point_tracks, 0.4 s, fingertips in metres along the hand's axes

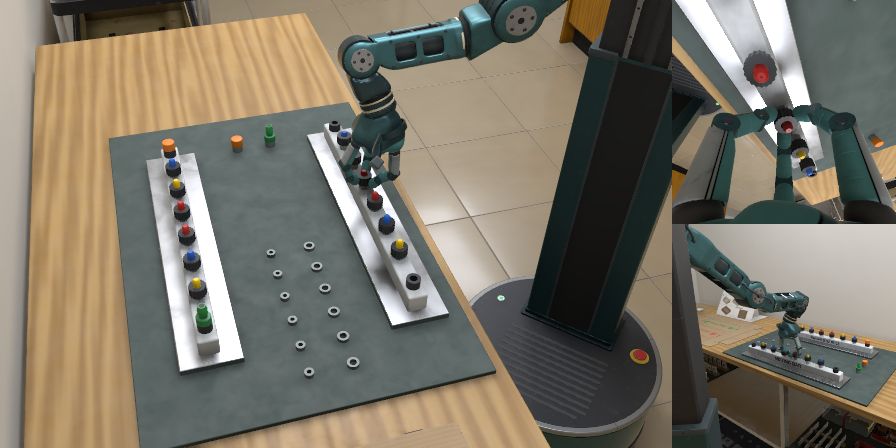R 55 -90 1411, -17 65 74, -80 -53 28, 23, tips 0 -18 152, 18 10 152, -18 10 152. Base. Camera 1804, 0 -75 -66
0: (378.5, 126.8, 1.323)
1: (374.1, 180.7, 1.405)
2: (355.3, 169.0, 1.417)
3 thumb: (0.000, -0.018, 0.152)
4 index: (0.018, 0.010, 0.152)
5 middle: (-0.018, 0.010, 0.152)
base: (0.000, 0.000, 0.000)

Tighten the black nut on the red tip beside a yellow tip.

0: (365.0, 128.4, 1.318)
1: (363.2, 180.5, 1.403)
2: (362.8, 169.4, 1.420)
3 thumb: (0.000, -0.003, 0.146)
4 index: (0.002, 0.001, 0.143)
5 middle: (-0.001, 0.001, 0.143)
